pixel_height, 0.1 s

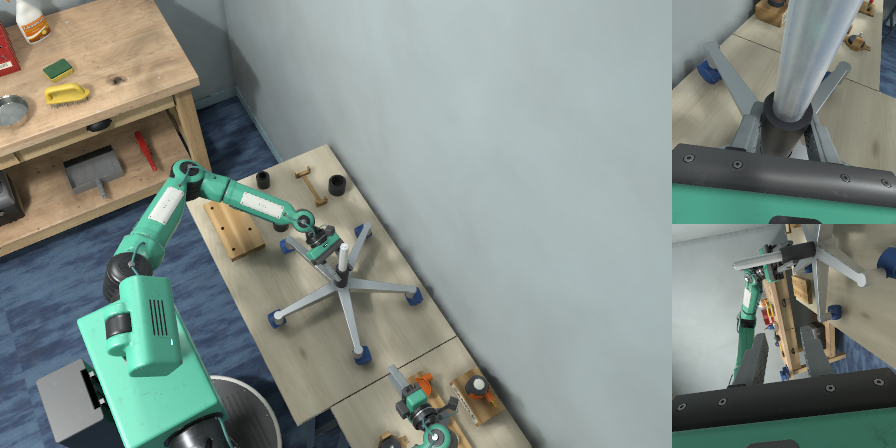R 209 1500 408, -48 26 84, 12 97 -23, 36. L 84 1632 764, 62 49 -61, -70 0 -71, 43. Base. Camera 1781, 3 87 50, 100 -4 0

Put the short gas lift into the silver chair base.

R392373281 L342272140501500500488 B500500500
